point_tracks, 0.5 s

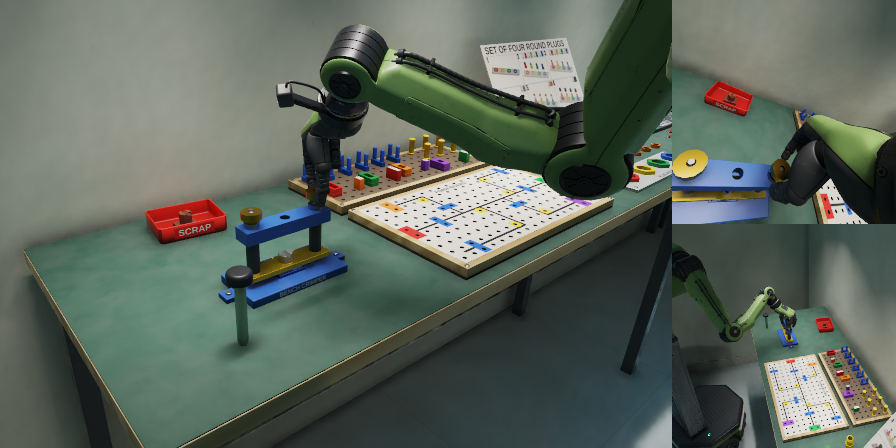R -29 -50 781, -5 91 41, -24 -41 88, 23, tips 15 21 124, 16 73 125, 6 44 68, -10 41 60. Base. Camera 1174, 2 -91 -42
0: (318.9, 108.0, 0.731)
1: (318.7, 194.7, 0.762)
2: (312.6, 184.3, 0.799)
3: (0.015, 0.021, 0.124)
4: (0.016, 0.073, 0.125)
5: (0.006, 0.044, 0.068)
6: (-0.010, 0.041, 0.060)
base: (0.000, 0.000, 0.000)

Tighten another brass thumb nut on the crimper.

0: (320.5, 109.2, 0.718)
1: (324.0, 197.1, 0.750)
2: (315.3, 186.4, 0.788)
3: (0.015, 0.020, 0.124)
4: (0.015, 0.074, 0.125)
5: (0.006, 0.043, 0.074)
6: (-0.010, 0.041, 0.065)
